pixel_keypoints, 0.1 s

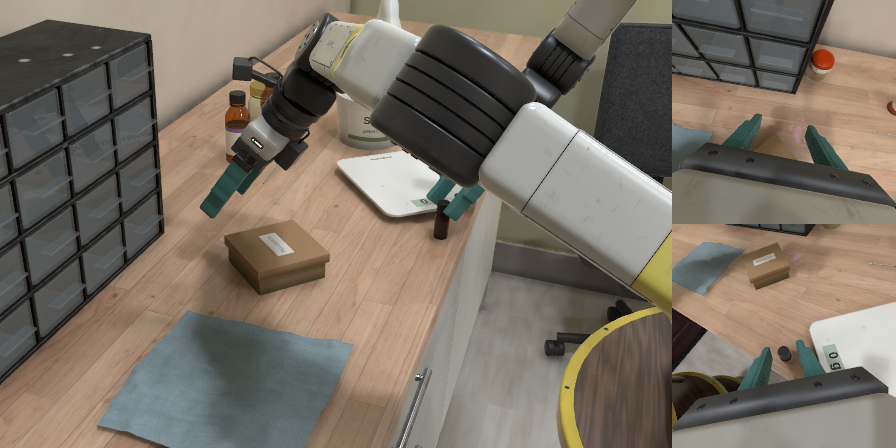R 162 -31 1212, -62 77 14, -38 -45 81, 42. L -149 -41 1117, -56 63 54, 36 -40 84, 75. Camera 602, 4 -88 -48

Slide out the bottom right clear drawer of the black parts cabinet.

R659372500618481500598454500 L406386496372445496339487496
